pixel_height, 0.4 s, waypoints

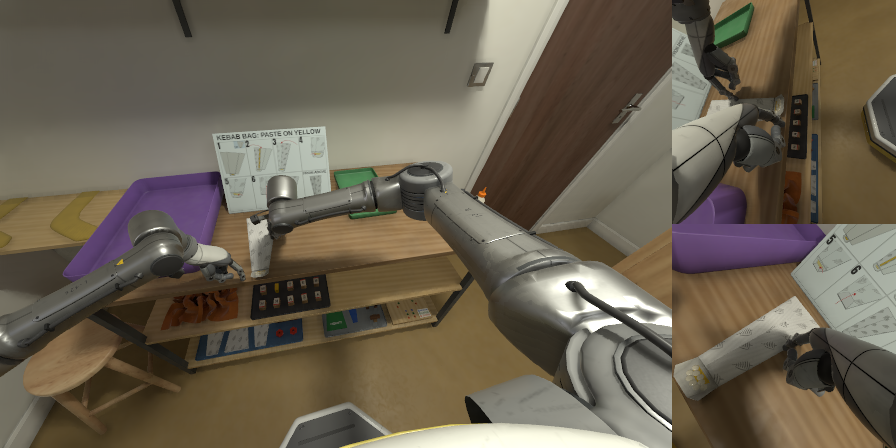R -178 573 495, 15 96 -24, -53 29 80, 0, tips 27 86 102, 32 120 131, 6 44 70, -11 40 64. L -333 562 330, -23 95 -23, -66 -32 -67, 0, tips 27 -84 102, 31 -119 131, 5 -43 69, -10 -41 64. Base. Head -14 44. Camera 604, 0 70 72, 100 0 0

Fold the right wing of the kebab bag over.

R283245019495500496500t500500501i497482505m500499499r500500500 L219283040500498500500t500500501i500501501m500500499r500500500 B500500500
